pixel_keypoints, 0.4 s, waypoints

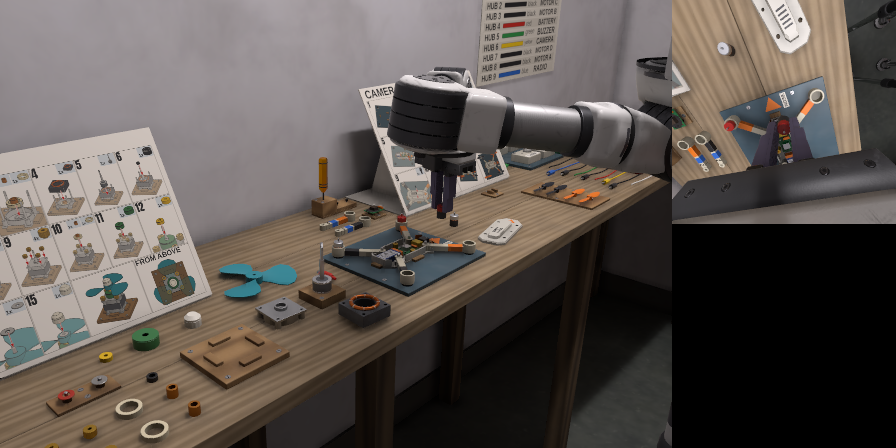R 203 -38 1231, 1 93 37, 63 28 -72, 17. Base. Camera 504, 0 -93 -36

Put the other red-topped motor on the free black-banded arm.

R579416381568515380585519390
